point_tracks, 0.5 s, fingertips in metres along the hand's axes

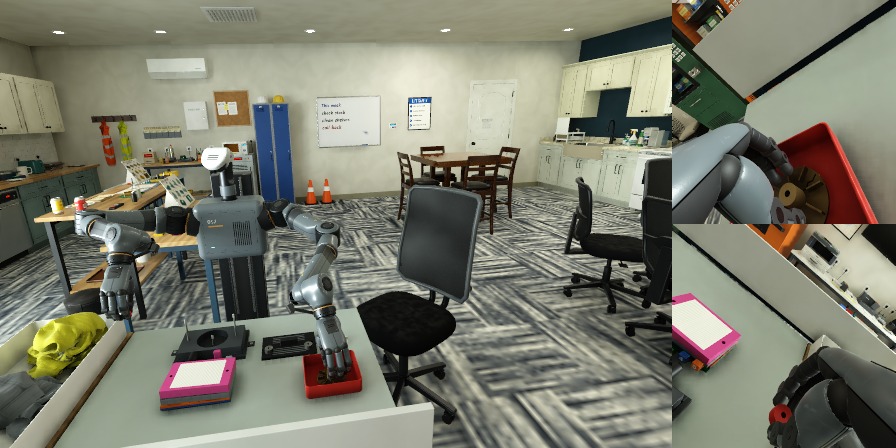R -599 252 1010, 4 96 29, 15 28 -95, 16, tips 17 31 123, 25 62 124, 6 64 124, -14 59 121. L -16 397 971, 4 96 28, -41 -24 88, 37, tips 17 -20 124, 26 -74 125, 6 -74 125, -15 -74 121. Base. Camera 1491, -4 -96 -28
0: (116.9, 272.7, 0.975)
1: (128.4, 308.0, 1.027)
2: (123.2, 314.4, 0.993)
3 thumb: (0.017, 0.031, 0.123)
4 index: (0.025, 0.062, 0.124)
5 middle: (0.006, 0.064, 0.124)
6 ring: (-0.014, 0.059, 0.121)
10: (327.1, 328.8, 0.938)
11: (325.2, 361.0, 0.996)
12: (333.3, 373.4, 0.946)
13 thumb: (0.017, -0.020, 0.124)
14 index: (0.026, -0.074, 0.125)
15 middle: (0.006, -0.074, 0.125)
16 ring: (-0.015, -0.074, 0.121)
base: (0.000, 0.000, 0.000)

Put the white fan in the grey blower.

0: (116.9, 272.7, 0.975)
1: (127.3, 309.3, 1.020)
2: (124.3, 313.0, 1.000)
3 thumb: (0.019, 0.044, 0.119)
4 index: (0.024, 0.054, 0.121)
5 middle: (0.006, 0.060, 0.123)
10: (326.4, 309.8, 0.928)
11: (324.5, 343.4, 0.987)
12: (332.7, 355.0, 0.936)
